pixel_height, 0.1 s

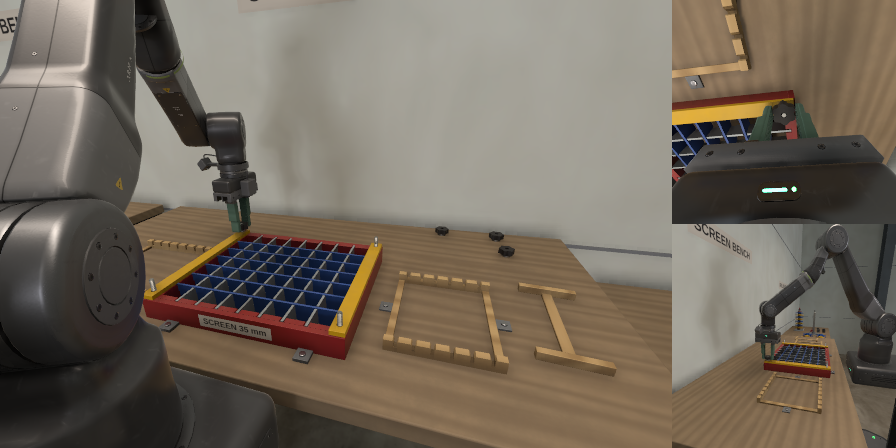R -240 279 735, 0 100 0, 32 0 95, 32. Base. Camera 345, -1 36 93, 100 2 0

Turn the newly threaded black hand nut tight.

R241223066500561500469 B500500500
